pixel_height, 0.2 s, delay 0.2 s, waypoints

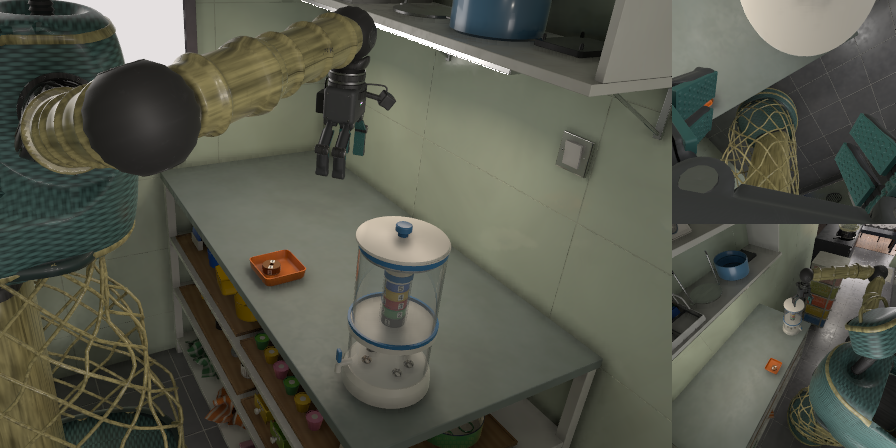R 36 416 1020, 0 100 0, -31 0 -95, 112. Base. Camera 884, 3 47 88, 100 -7 0

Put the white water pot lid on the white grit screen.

done
